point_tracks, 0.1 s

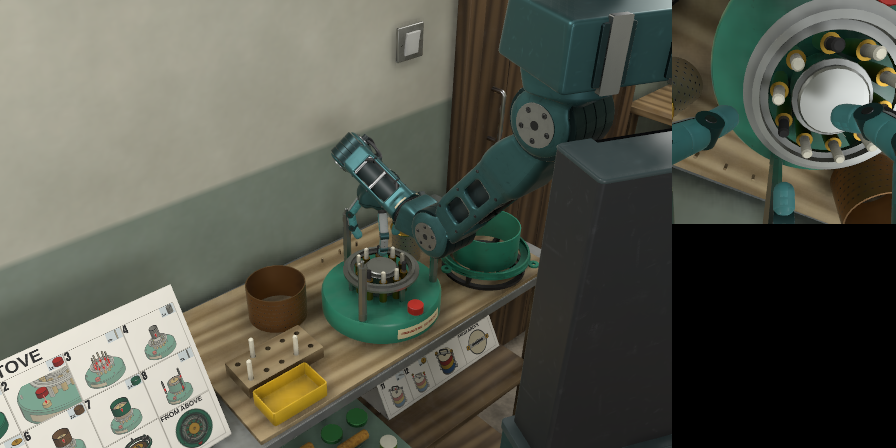R 95 29 1515, 3 84 54, -80 34 -48, 79, tips 0 -47 152, 42 24 153, -42 24 153. Base. Camera 1008, -3 -84 -54
0: (378.1, 188.9, 1.450)
1: (395.1, 228.1, 1.539)
2: (360.5, 244.0, 1.491)
3: (0.000, -0.047, 0.152)
4: (0.042, 0.024, 0.153)
5: (-0.042, 0.024, 0.153)
base: (0.000, 0.000, 0.000)

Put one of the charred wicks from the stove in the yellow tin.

0: (378.1, 189.2, 1.450)
1: (391.7, 230.0, 1.535)
2: (364.0, 242.7, 1.497)
3: (0.000, -0.035, 0.152)
4: (0.031, 0.018, 0.153)
5: (-0.031, 0.018, 0.153)
